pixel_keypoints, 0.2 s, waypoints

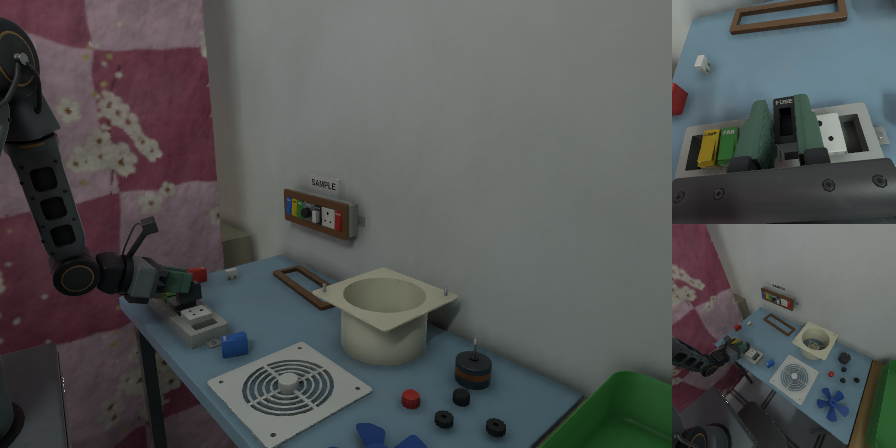R -302 110 881, 72 18 67, 64 20 -74, 20. Base. Camera 1242, -1 -96 -27

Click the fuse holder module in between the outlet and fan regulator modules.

R280576501342584493345588510 B500500500
